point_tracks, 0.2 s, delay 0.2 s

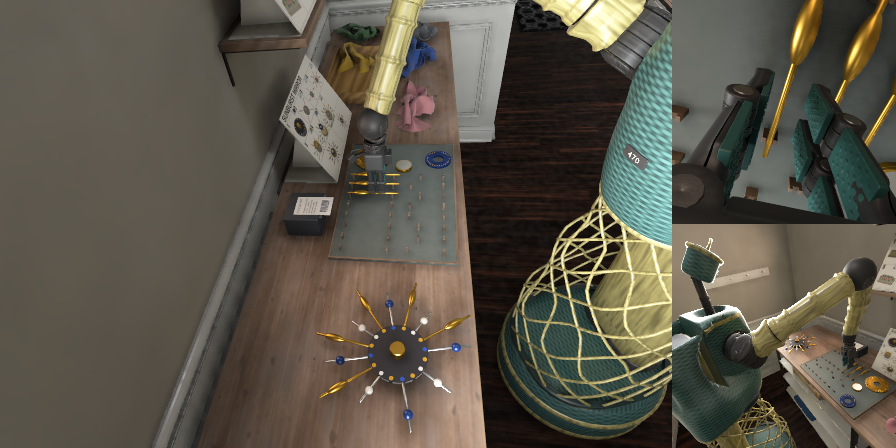R 131 -127 1323, 13 67 73, 16 -75 65, 27. Camera 966, -13 -67 -73
0: (374.1, 153.3, 1.234)
1: (375.6, 188.2, 1.307)
2: (377.0, 178.1, 1.338)

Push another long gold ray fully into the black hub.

0: (374.4, 158.7, 1.249)
1: (375.8, 192.9, 1.322)
2: (377.2, 182.8, 1.353)
